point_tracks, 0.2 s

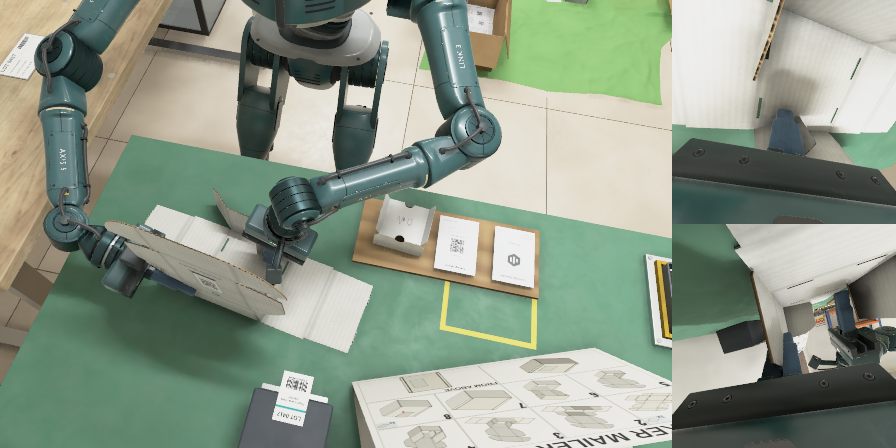R -240 103 810, 87 46 17, 37 -85 38, 1. L -118 57 882, -28 42 86, -89 -45 -7, 0. Base. Camera 829, 3 -48 -88
0: (120.3, 252.9, 0.789)
1: (186.1, 291.4, 0.806)
2: (192.3, 279.8, 0.814)
10: (282.0, 227.6, 0.778)
11: (264.4, 252.5, 0.881)
12: (274.4, 257.5, 0.882)
base: (0.000, 0.000, 0.000)

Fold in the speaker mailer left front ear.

0: (120.2, 253.0, 0.789)
1: (186.1, 291.3, 0.806)
2: (192.0, 280.4, 0.813)
10: (282.7, 227.0, 0.779)
11: (264.7, 251.7, 0.882)
12: (275.1, 256.9, 0.883)
